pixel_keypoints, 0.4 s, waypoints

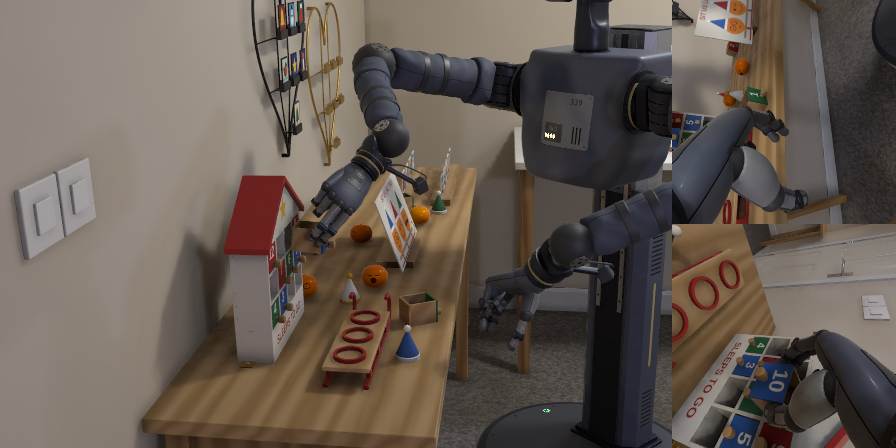R -28 17 1579, -62 70 34, -19 29 -94, 45, tips 15 16 124, 24 76 125, 6 76 125, -10 42 56, -22 42 51. L 288 192 1508, -36 92 13, 33 26 -91, 72, tips 15 -3 124, 24 -90 126, 6 -90 126, -10 -40 66, -21 -39 59. Base. Camera 667, -4 -96 -29

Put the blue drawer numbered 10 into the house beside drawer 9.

R524445502483506497478519506t501518497i499492499m500490497r500499501l501500501 L688568500676677498648646502t500500500i500500500m500500500l499500500 B500500500
